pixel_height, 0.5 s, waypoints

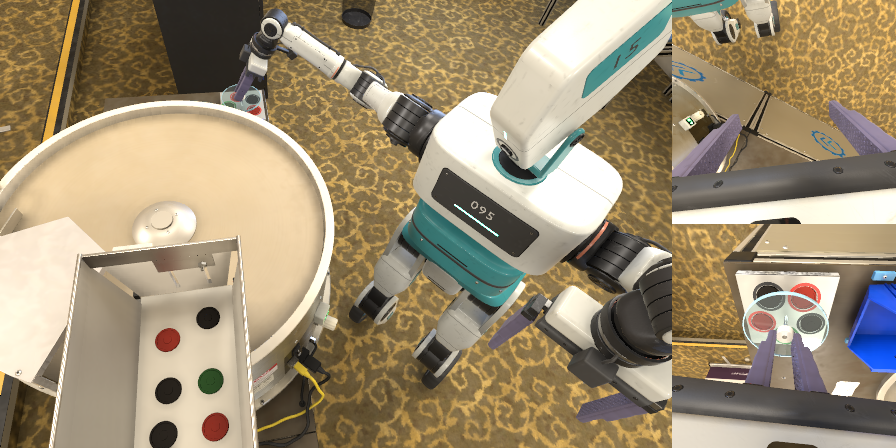R -212 911 1030, -44 90 -3, 6 0 -100, 22. L 335 576 137, 0 100 0, 74 0 -67, 128. Base. Camera 975, 8 84 53, 100 -9 0

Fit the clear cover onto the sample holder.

R239095053500500500479 L540373399 B500500500
